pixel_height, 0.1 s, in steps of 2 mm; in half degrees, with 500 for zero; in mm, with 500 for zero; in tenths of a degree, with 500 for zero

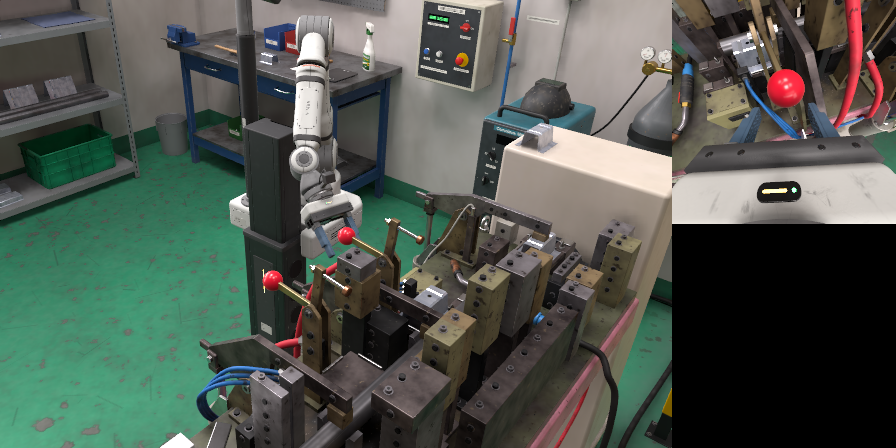R 33 752 1163, 43 64 -64, -83 0 -56, 68. Base. Camera 1933, 1 51 86, 100 -2 0

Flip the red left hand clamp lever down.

R343250588500501500500 B500500500
